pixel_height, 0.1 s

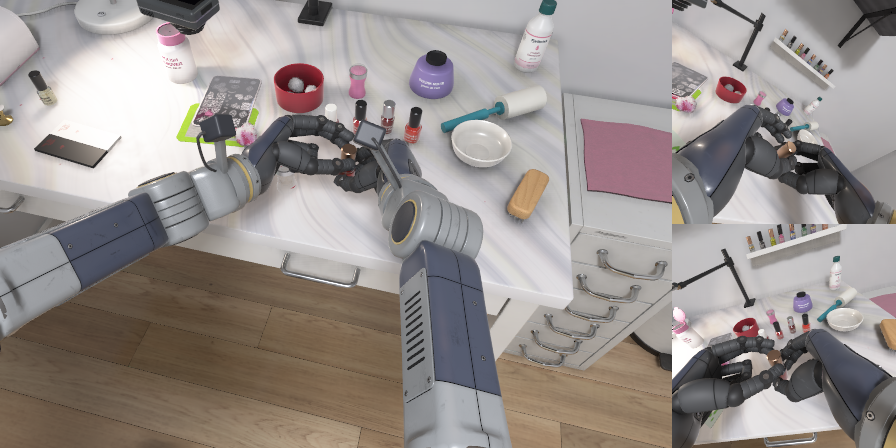R 23 483 445, -63 65 44, 57 0 82, 17, tips 15 30 124, 24 63 126, 6 62 124, -10 43 56, -22 42 51. L 14 448 449, 95 29 10, 11 0 -99, 28, tips 15 -25 125, 24 -68 126, 7 -68 125, -10 -40 66, -21 -40 59. Camera 585, 1 81 59, 100 -1 0

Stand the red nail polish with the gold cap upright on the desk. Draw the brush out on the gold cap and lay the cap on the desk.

R348169103500482498485t502515496i499492497m500494498r500499500l501500500 L343152136500519501501t500501499m500499500r500500499l500500500
